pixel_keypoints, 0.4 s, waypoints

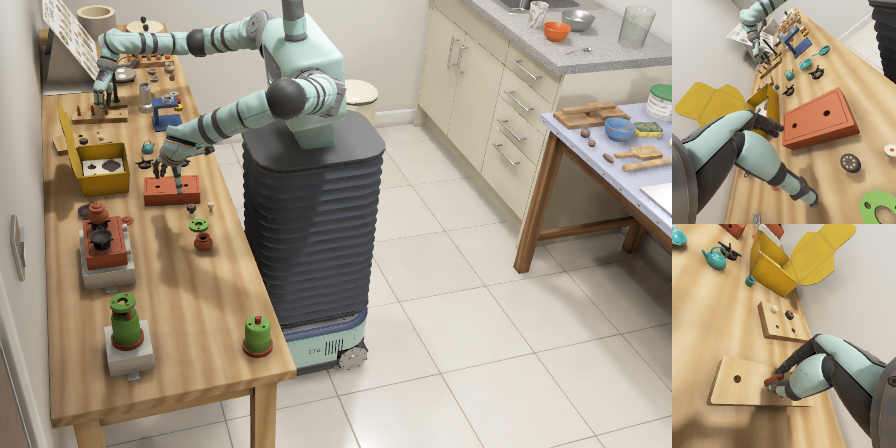R -734 -373 2319, -6 81 59, -33 54 -77, 2, tips 13 28 105, 13 50 106, 5 36 62. L -431 -107 1892, -6 80 59, 65 48 -59, 81, tips 13 10 103, 18 -89 104, 3 -90 105. Base. Camera 1164, 7 -80 -59

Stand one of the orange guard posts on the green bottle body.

R266271499271322498269324501t500504499i500494499m500500499 L331377500 B500500500
